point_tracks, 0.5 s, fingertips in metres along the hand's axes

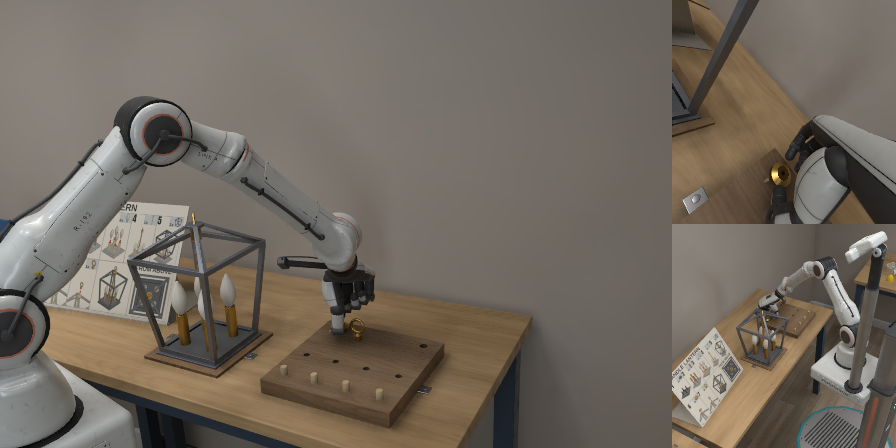R 11 228 1465, 6 95 32, 11 -33 94, 29, tips 23 32 156, 23 102 157, 9 62 106, -14 57 94, -31 56 84. Base. Camera 680, -6 -95 -31
0: (336.7, 275.5, 1.427)
1: (338.8, 329.8, 1.442)
2: (341.1, 319.5, 1.488)
3 thumb: (0.023, 0.032, 0.156)
4 index: (0.023, 0.102, 0.157)
5 middle: (0.009, 0.062, 0.106)
6 ring: (-0.014, 0.057, 0.094)
7 little: (-0.031, 0.056, 0.084)
base: (0.000, 0.000, 0.000)

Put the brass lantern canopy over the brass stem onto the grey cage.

0: (336.7, 280.1, 1.429)
1: (338.6, 334.3, 1.445)
2: (341.1, 323.8, 1.491)
3 thumb: (0.024, 0.031, 0.156)
5 middle: (0.009, 0.062, 0.105)
6 ring: (-0.014, 0.057, 0.095)
7 little: (-0.030, 0.056, 0.084)
